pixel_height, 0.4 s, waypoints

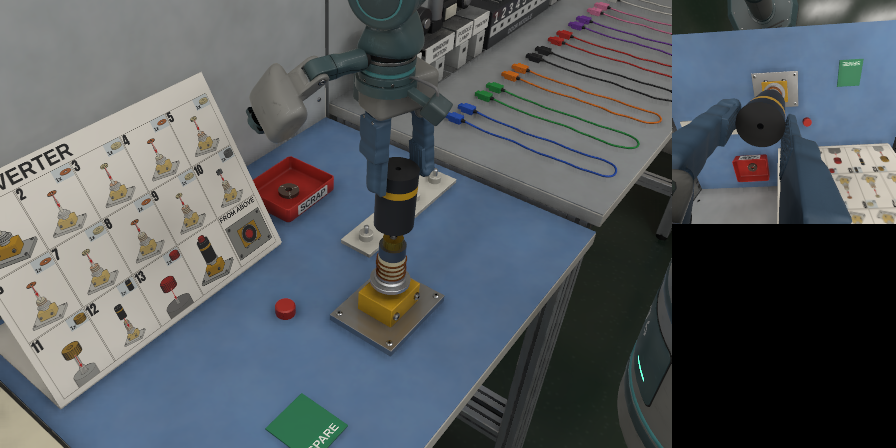R 59 501 692, 0 100 0, -86 0 -52, 53. Base. Camera 748, 0 64 77, 100 -1 0

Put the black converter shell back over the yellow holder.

R378207204500500500491 B500500500
